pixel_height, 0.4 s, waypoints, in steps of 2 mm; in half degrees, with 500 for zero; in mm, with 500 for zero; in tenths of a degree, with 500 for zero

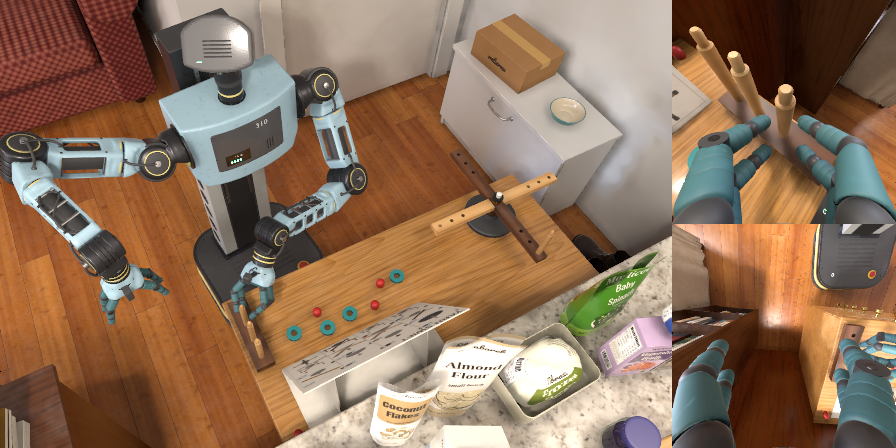R -443 1157 532, 0 100 0, 83 0 56, 112, tips 19 -66 131, 19 66 131, -19 66 131, -19 -66 131. L -206 1326 585, -30 71 -64, -91 -1 41, 27, tips 18 22 132, 19 -22 131, -19 -22 131, -19 22 131. Base. Camera 2087, 2 84 54, 100 -2 0

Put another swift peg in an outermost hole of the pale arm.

R134298465500500500500 L247308380500500500489t500494500i500506500m500505500r500495500 B500500500
